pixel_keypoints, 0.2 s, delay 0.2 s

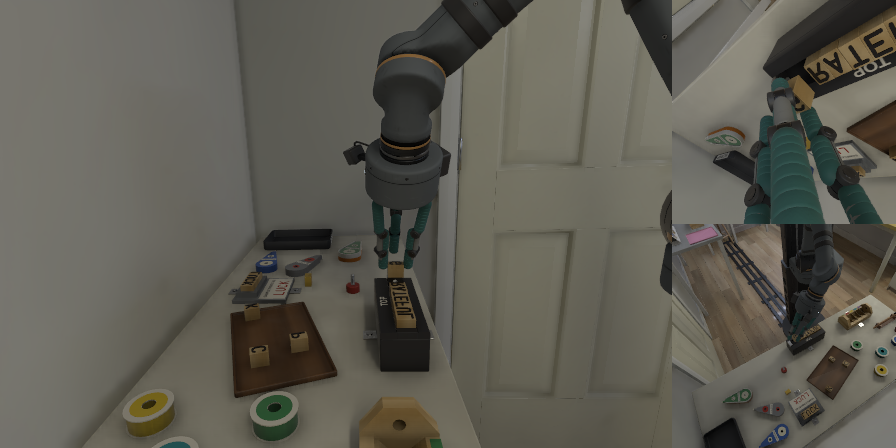R 98 52 632, 5 74 67, -2 67 -74, 30. Base. Camera 320, -4 -97 -25

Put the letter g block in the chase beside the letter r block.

R562474506556541503559573509 B500500500
